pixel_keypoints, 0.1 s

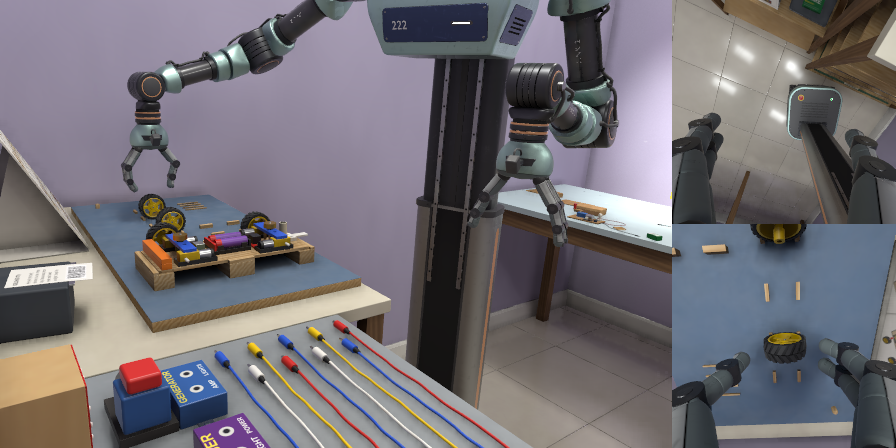R -459 -101 1305, -3 96 26, -83 12 -54, 72, tips 0 -45 145, 12 45 146, -12 45 147. L 306 6 891, -4 96 26, -80 -19 56, 126, tips 0 75 145, 12 -74 147, -12 -74 147. Base. Camera 379, 4 -96 -27

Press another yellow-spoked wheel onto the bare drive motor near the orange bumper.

R312366504334436506293441503t500499500i500500500m500500500 L687399500637492500722517500 B500500500
